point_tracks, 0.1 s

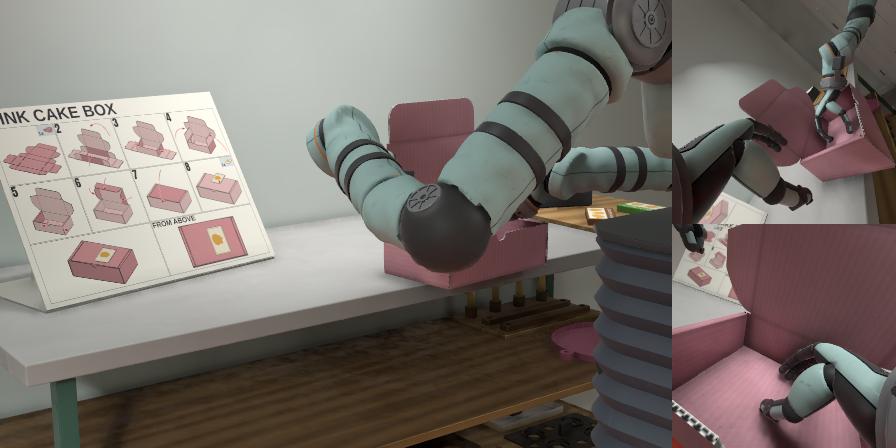R 190 53 1601, -41 91 -11, -68 -22 70, 41, tips 15 15 104, 18 69 105, 4 68 104. L 70 -28 1464, 14 77 63, -26 64 -72, 61, tips 12 -3 104, 18 -76 105, 4 -76 105. Base. Camera 385, -2 -98 -20
0: (488.5, 187.0, 1.614)
1: (473.4, 262.1, 1.580)
2: (443.4, 252.6, 1.622)
3: (0.015, 0.015, 0.104)
4: (0.018, 0.069, 0.105)
5: (0.004, 0.068, 0.104)
10: (375.0, 133.1, 1.388)
11: (378.1, 221.1, 1.434)
12: (390.8, 185.3, 1.493)
13: (0.012, -0.003, 0.104)
14: (0.018, -0.076, 0.105)
15: (0.004, -0.076, 0.105)
base: (0.000, 0.000, 0.000)

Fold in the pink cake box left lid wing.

0: (488.3, 191.2, 1.615)
1: (474.6, 266.7, 1.578)
2: (441.9, 256.3, 1.625)
3: (0.012, 0.010, 0.105)
4: (0.018, 0.068, 0.105)
5: (0.003, 0.070, 0.105)
10: (360.0, 133.4, 1.391)
11: (374.2, 220.3, 1.436)
12: (379.5, 183.8, 1.496)
13: (0.012, -0.004, 0.104)
14: (0.018, -0.077, 0.105)
